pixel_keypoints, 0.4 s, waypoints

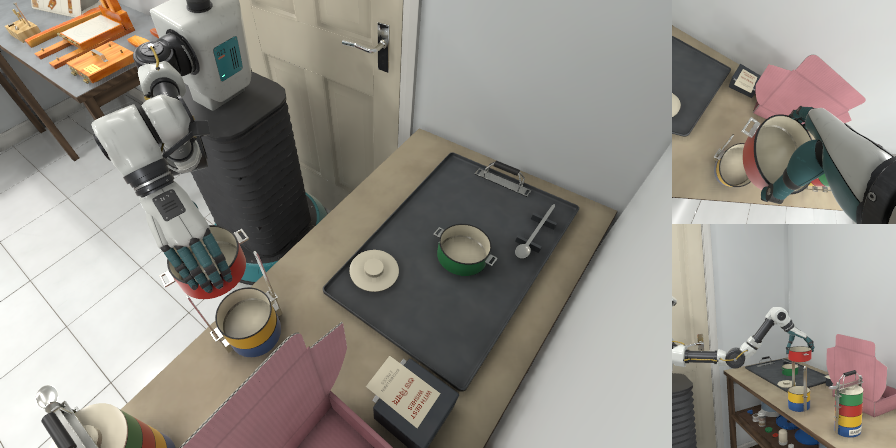R -219 50 700, 8 63 77, 58 59 -55, 96, tips 15 -12 121, 21 116 117, 4 116 119, -13 113 118, -28 111 98. Base. Camera 1649, -9 -63 -77

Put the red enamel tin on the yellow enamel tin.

R351478521362515517391578520t498524504i499489504m500491502r501494502l500500500
